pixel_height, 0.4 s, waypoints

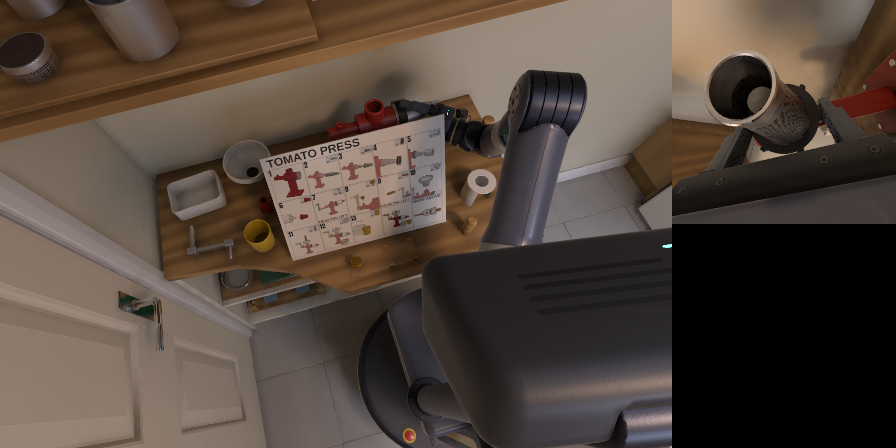R 116 814 657, -92 0 39, 0 100 0, 81. Base. Camera 974, -6 91 40, 100 7 0

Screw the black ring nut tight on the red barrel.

R402115162489499497490 B500500500
